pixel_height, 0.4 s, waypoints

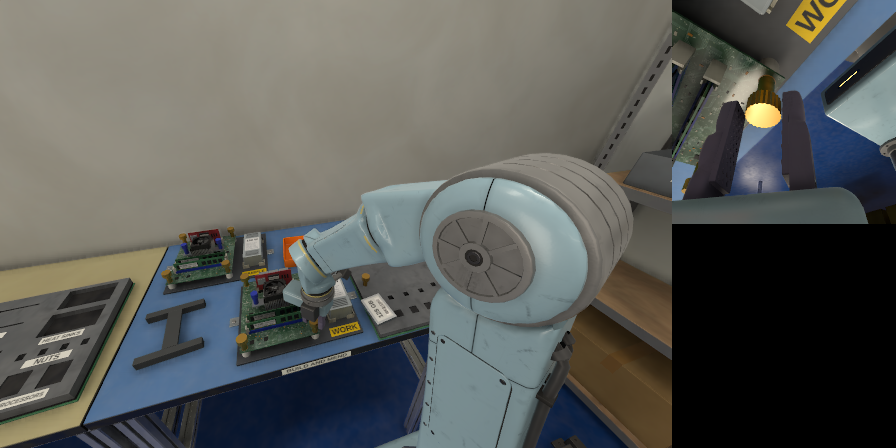R -38 481 349, 0 100 0, 90 0 -43, 29. Camera 527, 0 53 85, 100 0 0

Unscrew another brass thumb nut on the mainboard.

R315324046500589500499
